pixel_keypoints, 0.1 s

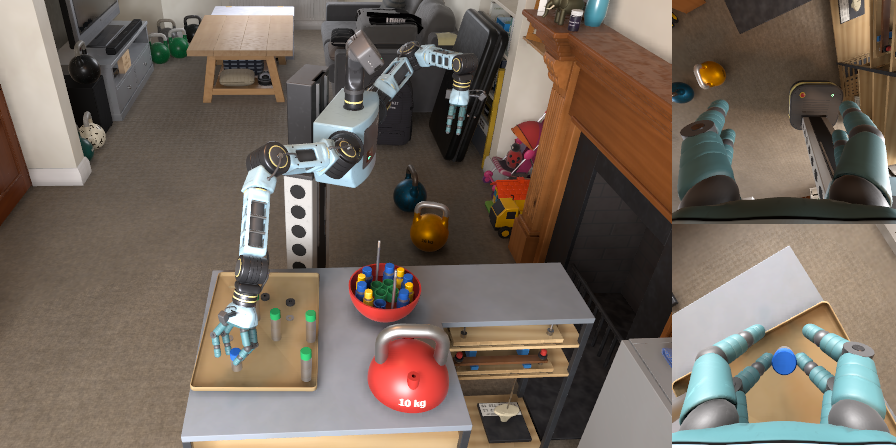R -258 323 1416, -24 96 12, -89 -27 37, 38, tips 19 -27 131, 19 27 131, -19 20 131, -19 -19 132. L 437 -367 2083, -2 83 56, -30 53 -79, 112, tips 19 66 131, 19 -66 131, -19 -66 131, -19 66 131. Base. Camera 1158, 2 -83 -56

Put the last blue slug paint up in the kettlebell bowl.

R406623500406699499385684501i500500500m500489496r500513496 L622302500615359500620338500 B500500500
